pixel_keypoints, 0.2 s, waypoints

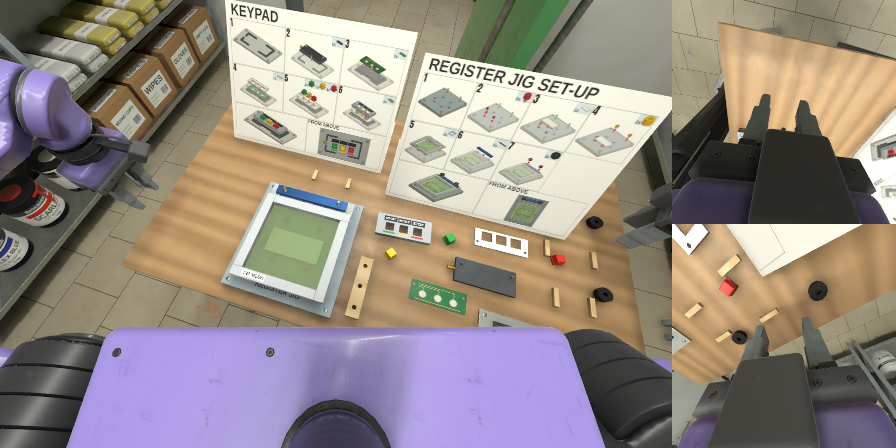R 582 14 519, -1 44 90, 64 -69 34, 46. L -375 -59 511, 0 44 90, 30 -86 42, 36. Base. Head 0 64. Camera 1446, 0 -44 -90

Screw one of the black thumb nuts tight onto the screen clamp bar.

R853425579782493565791462561 L255390502315436501297471501 B500500500 E500500
